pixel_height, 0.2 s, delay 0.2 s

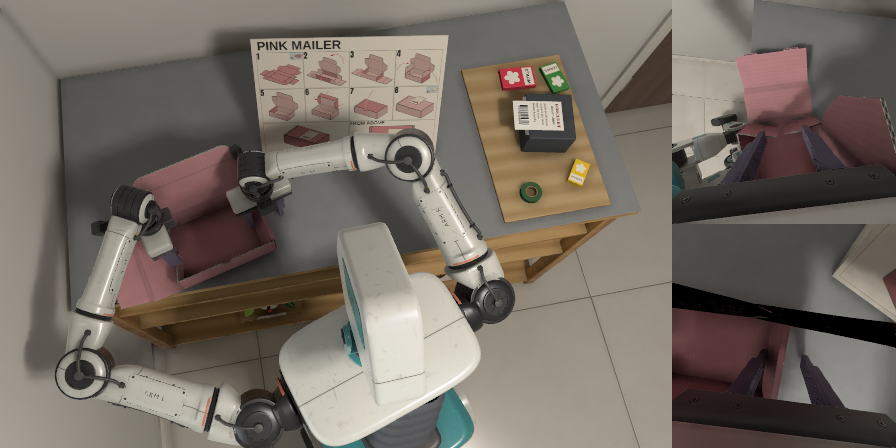R -161 1348 478, -2 100 -1, 90 2 44, 61. L -362 1295 391, 0 100 0, -43 0 90, 66. Base. Camera 1373, 0 95 32, 100 0 0

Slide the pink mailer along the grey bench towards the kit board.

R266215019501500498460 L169246074500500500499 B500500500
